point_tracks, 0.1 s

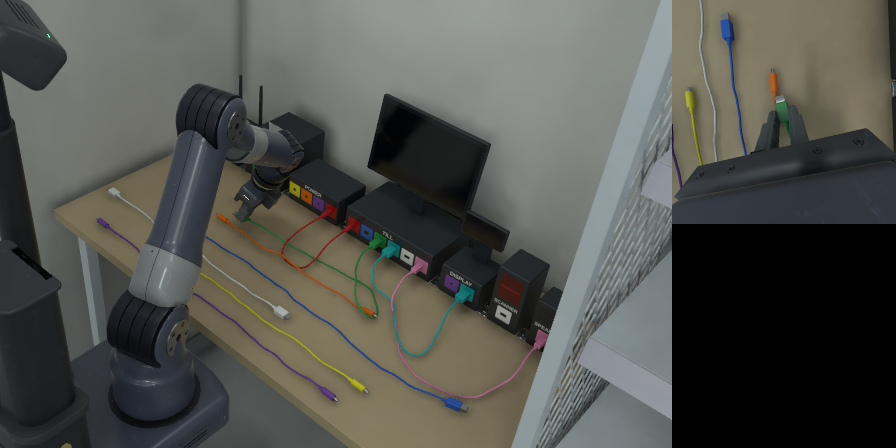R -204 -24 1839, -43 56 71, 52 -49 70, 16. Base. Camera 1969, 8 -79 -61
0: (263.5, 180.4, 1.754)
1: (239.1, 216.3, 1.827)
2: (248.7, 208.5, 1.852)
base: (0.000, 0.000, 0.000)

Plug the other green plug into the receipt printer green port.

0: (258.2, 167.2, 1.746)
1: (237.1, 200.2, 1.830)
2: (247.7, 195.1, 1.848)
